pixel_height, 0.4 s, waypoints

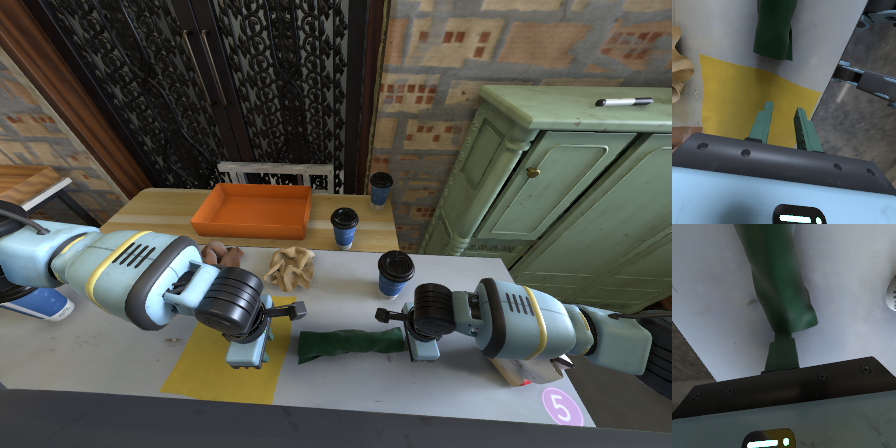R 182 612 181, 1 100 0, 1 0 100, 0. L -147 509 148, 0 100 0, -1 0 -100, 30. Base. Head 3 45. Camera 630, 0 71 71, 100 0 0

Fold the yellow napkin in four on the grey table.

R403344018500500500501 L264346121 B500500500
